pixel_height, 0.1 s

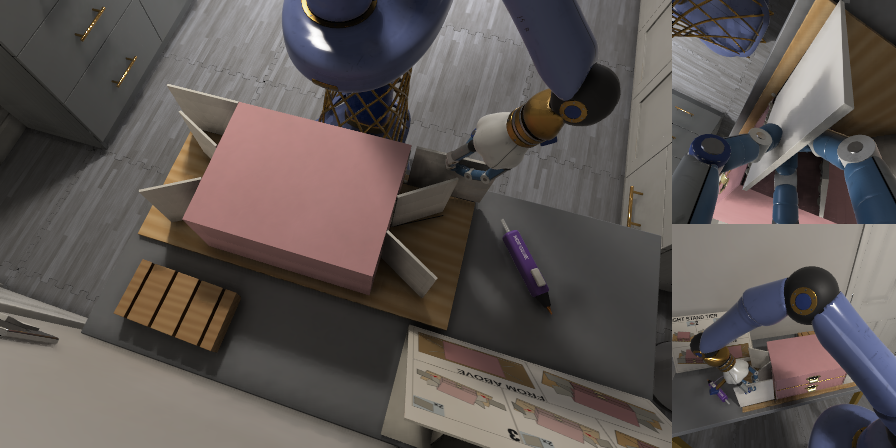R 192 666 372, -38 91 14, -32 1 -95, 1, tips 0 -10 146, 7 5 144, -5 5 144. Base. Camera 807, -4 93 36, 100 4 0

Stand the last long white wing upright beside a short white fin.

R453163136500500500514t500525484i490481488m510480488 B500500500
